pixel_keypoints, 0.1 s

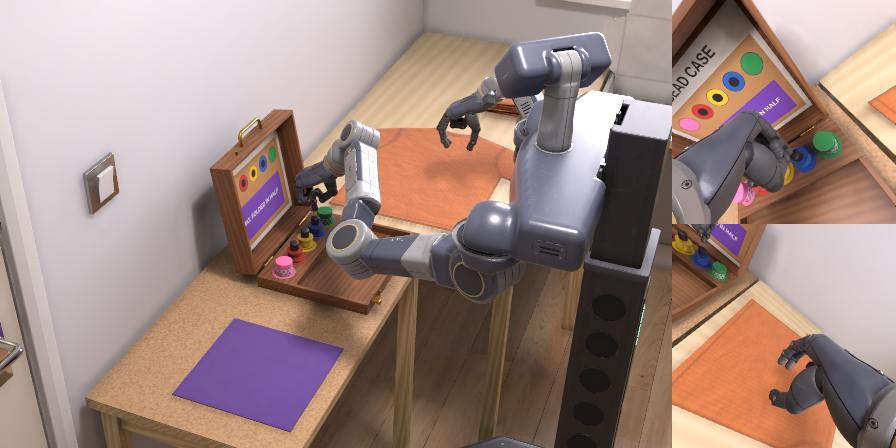R 300 -197 2340, 0 84 54, -92 -21 33, 40, tips 15 19 124, 24 74 125, 6 75 125, -10 40 66, -22 39 60. L -47 -39 2194, 1 84 55, 92 21 -33, 0, tips 22 -45 80, 17 -49 125, 6 -43 75, -10 -40 67, -23 -39 60. Base. Camera 2030, 0 -84 -55

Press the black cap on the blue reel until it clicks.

R624312500633382499608375501t500500500i500500500m500500500r500500500l500499500 L478415504t499500500i500502499m500500500r500500500l501500499
